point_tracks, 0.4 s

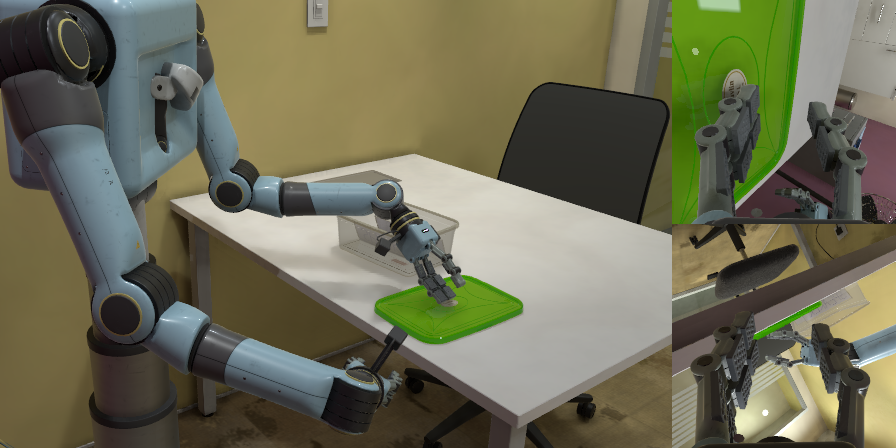R 62 247 1168, 18 4 98, -84 -52 18, 45. L 225 127 1377, 53 77 -36, 40 -59 -70, 40. Camera 647, 2 -94 -35
0: (361.8, 386.6, 1.051)
1: (389.5, 384.3, 1.163)
2: (355.9, 362.4, 1.174)
10: (416.2, 240.2, 1.420)
11: (459.4, 280.3, 1.356)
12: (443.5, 296.7, 1.398)

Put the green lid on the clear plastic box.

0: (361.9, 386.5, 1.051)
1: (389.5, 384.3, 1.163)
2: (356.0, 362.4, 1.174)
10: (408.1, 253.5, 1.416)
11: (451.1, 294.1, 1.352)
12: (435.8, 310.1, 1.393)
